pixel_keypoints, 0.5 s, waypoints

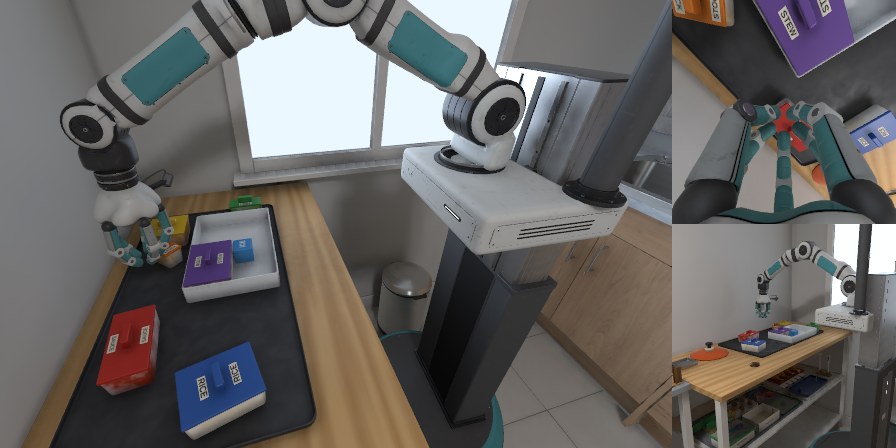R -376 57 598, -4 85 53, 32 51 -80, 23, tips 0 -20 147, 17 -6 147, 11 15 147, -12 16 148, -17 -6 147. Base. Camera 1428, 1 -84 -55

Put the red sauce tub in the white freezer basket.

R249540350284596403275649336t500479500i522494499m513519499r488518498l477493499 B500500500
